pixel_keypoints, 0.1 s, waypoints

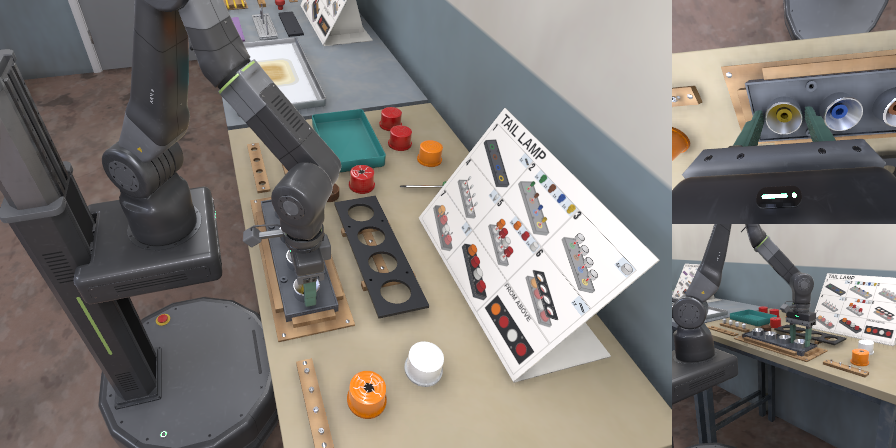R -56 117 923, -1 73 68, -25 -66 71, 59. Base. Camera 760, 0 -73 -69

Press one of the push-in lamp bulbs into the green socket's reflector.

R464488490472582491463536492 B501500500
